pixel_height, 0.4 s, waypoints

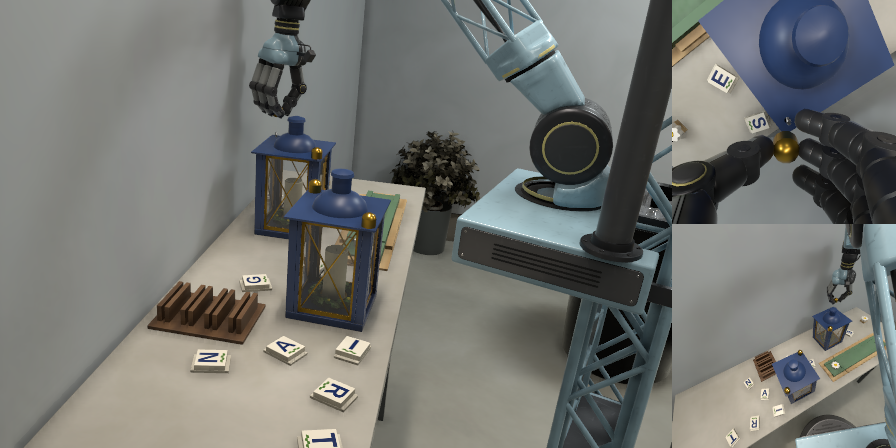R -116 366 1629, -6 100 -4, -75 -7 -66, 21, tips 0 -21 176, 30 18 177, 0 23 179, -30 20 178. Camera 651, 3 38 92, 100 -7 0

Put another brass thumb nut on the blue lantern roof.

R278108281500501499485t500503499i500499500m500495499r500499500
